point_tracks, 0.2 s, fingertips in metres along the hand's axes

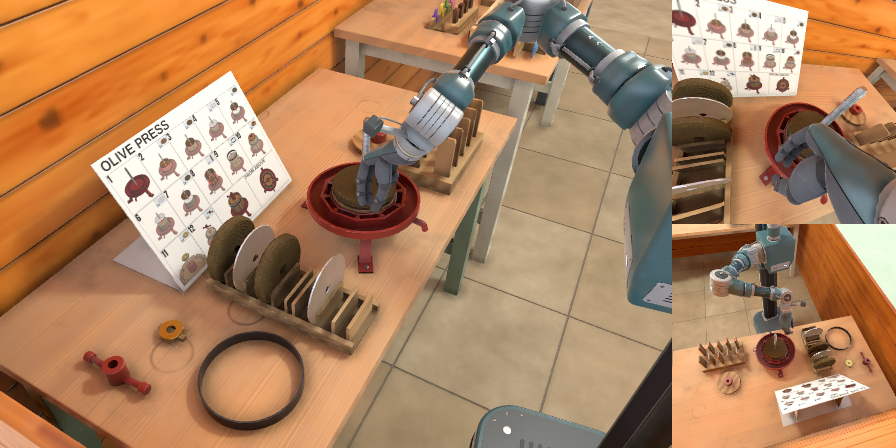R 67 -41 1038, -17 91 39, -44 -42 79, 17, tips 15 31 124, 23 63 125, 6 63 125, -10 40 66, -22 39 59. Base. Camera 838, 1 -75 -67
0: (383.1, 140.4, 0.991)
1: (374.9, 205.1, 1.023)
2: (365.3, 197.5, 1.052)
3 thumb: (0.015, 0.031, 0.124)
4 index: (0.023, 0.063, 0.125)
5 middle: (0.006, 0.063, 0.125)
6 ring: (-0.010, 0.040, 0.066)
7 little: (-0.022, 0.039, 0.059)
base: (0.000, 0.000, 0.000)

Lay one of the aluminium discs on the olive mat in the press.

0: (372.4, 149.7, 0.963)
1: (367.3, 214.7, 1.004)
2: (355.9, 206.1, 1.030)
4 index: (0.024, 0.062, 0.125)
5 middle: (0.006, 0.062, 0.126)
6 ring: (-0.010, 0.041, 0.066)
7 little: (-0.021, 0.039, 0.060)
